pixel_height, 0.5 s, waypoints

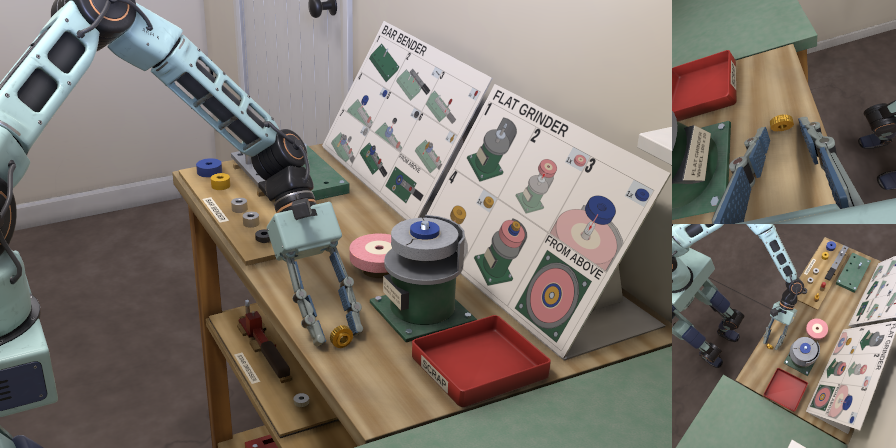R -14 774 1154, 30 71 -64, -91 0 -42, 48. Base. Camera 798, -1 46 89, 100 2 0

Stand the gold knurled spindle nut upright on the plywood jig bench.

R336325026500500500499 B500500500
